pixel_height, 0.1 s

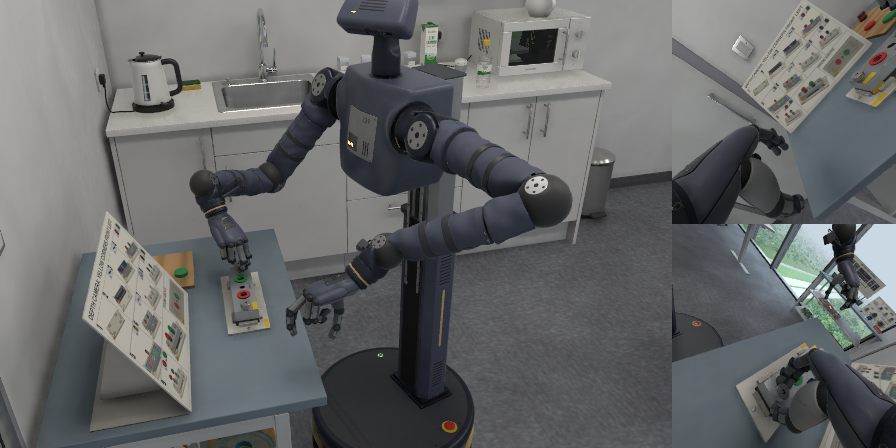R -272 834 1339, -1 100 0, 65 1 -76, 27, tips 15 26 124, 24 68 126, 6 68 125, -10 41 62, -22 40 56. L -62 775 983, -25 94 -25, 95 29 13, 66, tips 15 -6 125, 24 -87 125, 7 -87 125, -10 -40 66, -21 -39 59. Base. Camera 897, -1 48 88, 100 2 0

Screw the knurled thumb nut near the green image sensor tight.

R237262064500448499501t500500500i500500500m500500500r500500502l500500502 L312329122500500500501t500500500i500501500m500500500r500500500l500500500 B500500500
